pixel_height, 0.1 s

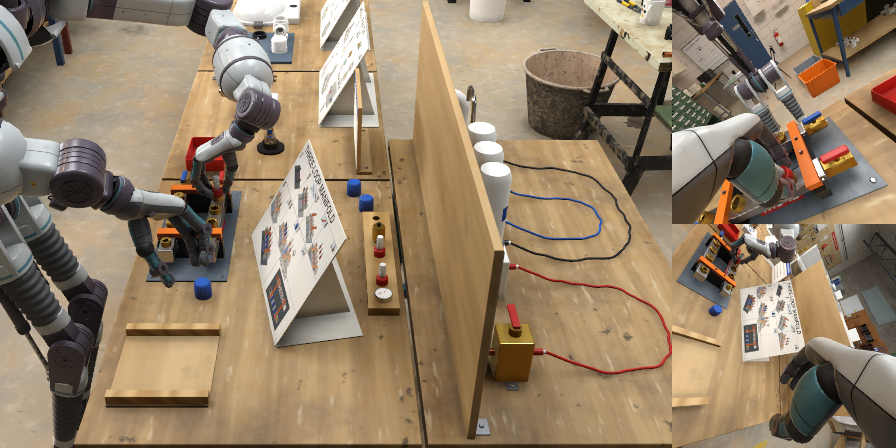R -260 850 1119, 38 88 -30, 56 4 82, 52, tips 21 22 153, 30 94 155, 6 94 155. L -295 1085 1761, 1 100 -2, 99 -1 11, 19, tips 23 -38 154, 30 -77 155, 6 -77 154. Base. Camera 1185, 0 56 83, 100 -1 0

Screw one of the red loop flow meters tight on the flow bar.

R181265335500500500500i500500499m500500500 L216187100503553499485t500487497i500509497m500502499 B500500500
